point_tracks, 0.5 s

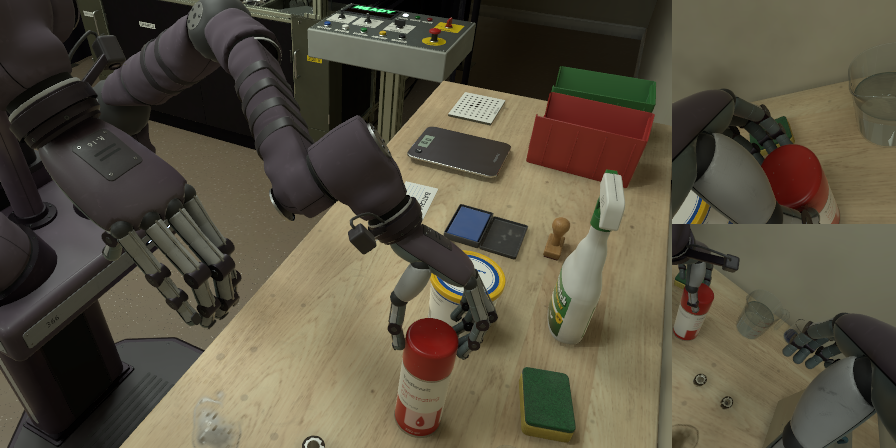R -156 44 498, 0 79 62, 89 29 -36, 114, tips 15 -24 137, 21 109 141, 4 109 141, -13 110 136, -28 111 118. L 117 145 669, -3 92 39, -99 -8 10, 61, tips 17 -4 140, 21 -80 142, 3 -79 141, -13 -71 136, -27 -73 121. Camera 692, 0 -79 -62
0: (135.5, 158.8, 0.424)
1: (110.3, 249.2, 0.522)
2: (224.4, 295.9, 0.474)
3: (0.015, -0.024, 0.137)
4: (0.021, 0.109, 0.141)
5: (0.004, 0.109, 0.141)
6: (-0.013, 0.110, 0.136)
7: (-0.028, 0.111, 0.118)
10: (441.2, 253.2, 0.622)
11: (397.5, 337.6, 0.673)
12: (463.7, 344.0, 0.665)
13: (0.017, -0.004, 0.140)
14: (0.021, -0.080, 0.142)
15: (0.003, -0.079, 0.141)
16: (-0.013, -0.071, 0.136)
17: (-0.027, -0.073, 0.121)

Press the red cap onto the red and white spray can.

0: (135.3, 158.8, 0.424)
1: (110.2, 249.3, 0.522)
2: (224.3, 295.9, 0.474)
10: (437.9, 273.4, 0.667)
11: (385.7, 357.4, 0.702)
12: (472.0, 366.3, 0.691)
13: (0.015, 0.011, 0.139)
14: (0.021, -0.094, 0.140)
15: (0.004, -0.094, 0.140)
16: (-0.013, -0.093, 0.136)
17: (-0.027, -0.095, 0.121)
